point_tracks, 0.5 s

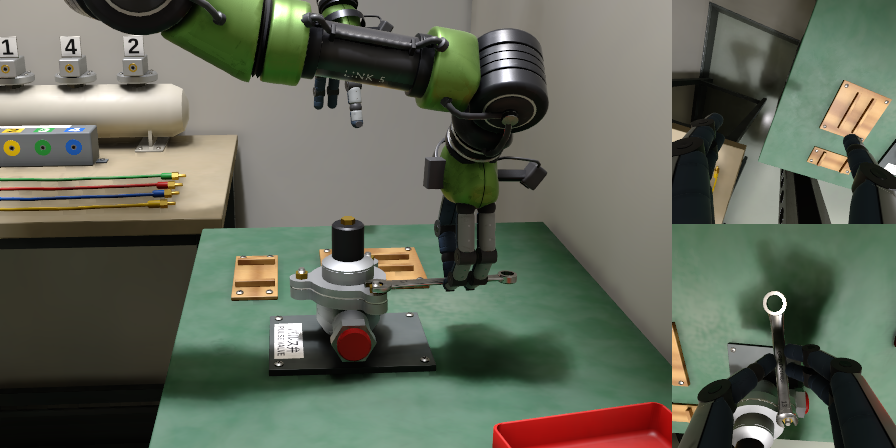R 132 57 973, -4 95 31, 25 31 -92, 7, tips 0 -16 146, 12 8 144, -12 8 144. L 7 -177 1363, 0 95 32, 32 30 -90, 126, tips 0 75 145, 12 -73 147, -12 -74 147. Base. Camera 457, 0 -95 -32
0: (466.6, 168.2, 0.936)
1: (452.2, 270.6, 0.985)
2: (461.5, 279.7, 0.961)
3: (0.000, -0.016, 0.146)
4: (0.012, 0.008, 0.144)
5: (-0.012, 0.008, 0.144)
10: (339.3, 26.8, 1.325)
11: (355.6, 116.4, 1.298)
12: (324.5, 98.6, 1.429)
13: (0.000, 0.075, 0.145)
14: (0.012, -0.073, 0.147)
15: (-0.012, -0.074, 0.147)
base: (0.000, 0.000, 0.000)

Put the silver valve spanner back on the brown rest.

0: (469.7, 172.5, 0.921)
1: (456.9, 277.6, 0.967)
2: (461.4, 284.6, 0.948)
3: (0.000, 0.009, 0.134)
4: (0.012, -0.009, 0.135)
5: (-0.012, -0.012, 0.133)
10: (339.1, 26.9, 1.325)
11: (355.5, 116.4, 1.297)
12: (324.3, 98.6, 1.428)
14: (0.012, -0.074, 0.147)
15: (-0.012, -0.073, 0.147)
